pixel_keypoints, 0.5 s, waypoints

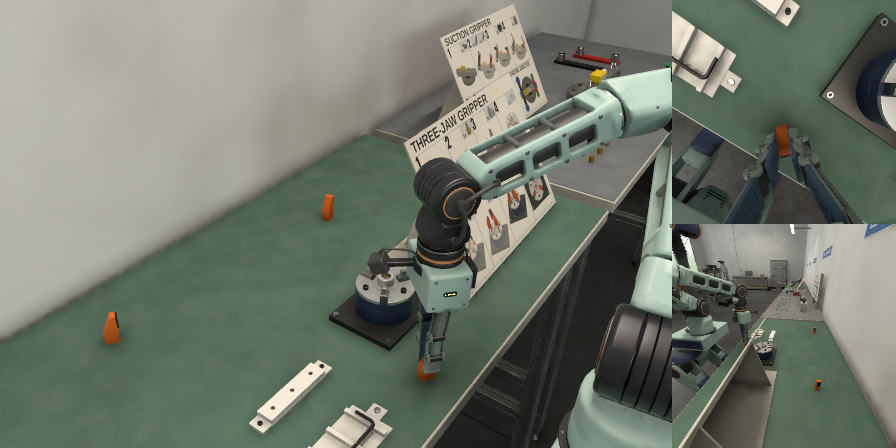R 138 195 952, 0 84 54, -20 -53 83, 15. Base. Camera 1573, 0 -84 -54

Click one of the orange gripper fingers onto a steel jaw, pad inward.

R590544494585649501583635489 B500500500
